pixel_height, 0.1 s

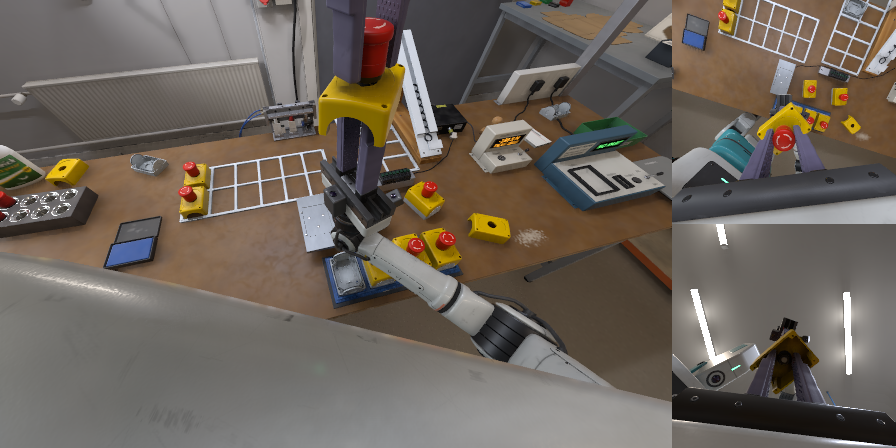R 27 118 224, 0 -100 1, -51 1 86, 30. L 27 83 225, 0 100 -1, 76 1 65, 35. Base. Head 13 57. Camera 545, 0 84 54, 100 0 0

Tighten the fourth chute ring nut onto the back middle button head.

R363096427500552499500 L366054462500447500490 B500500500
